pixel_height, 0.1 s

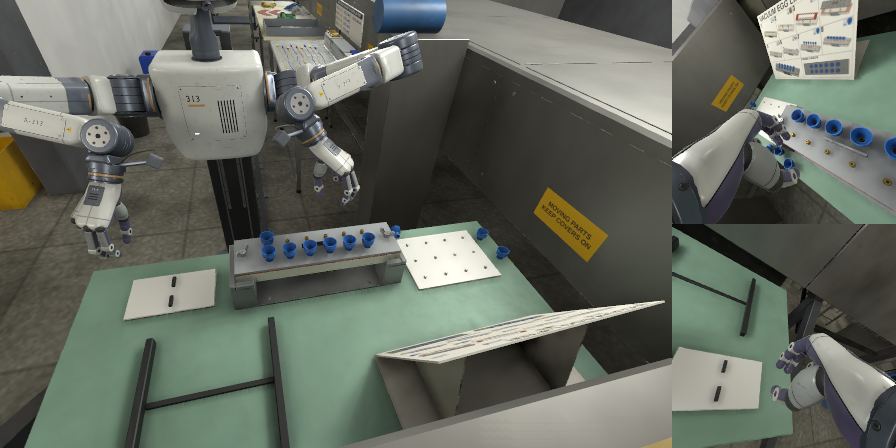R -438 524 510, 1 100 1, -15 1 -99, 26, tips 15 27 125, 24 67 125, 6 68 125, -10 40 66, -21 39 60. L 17 475 654, 0 100 0, -94 0 35, 43, tips 15 -18 124, 24 -76 125, 7 -76 125, -10 -40 66, -21 -39 59. Base. Camera 690, 3 65 76, 100 -5 0

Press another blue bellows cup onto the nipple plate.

R119244166500500500501t500499499i500500500m499500500r500501500l500500500 L354189216501497500499t500501500i500500501m500500500r500500500l500500500 B500500500
